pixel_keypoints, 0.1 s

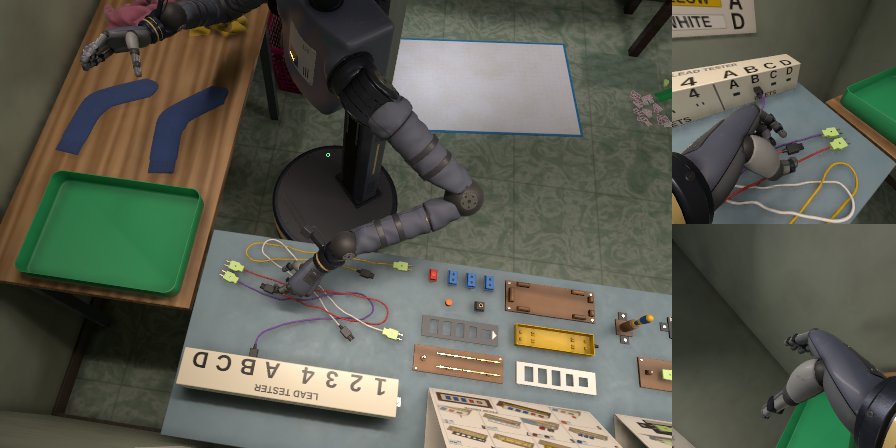R -528 -372 1184, -6 94 -35, -95 -16 -26, 96, tips 15 -12 123, 21 106 124, 4 106 125, -13 107 122, -28 104 102. L -146 144 1347, -61 5 79, 40 -84 36, 22, tips 15 -21 124, 15 -73 125, 6 -43 74, -10 -40 66, -21 -39 60. Base. Camera 1383, 2 -40 -92

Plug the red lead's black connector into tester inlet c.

R287204500 L468582503446571501441588503t500499500i500500500m500500500r500500500l500501500 B500500500
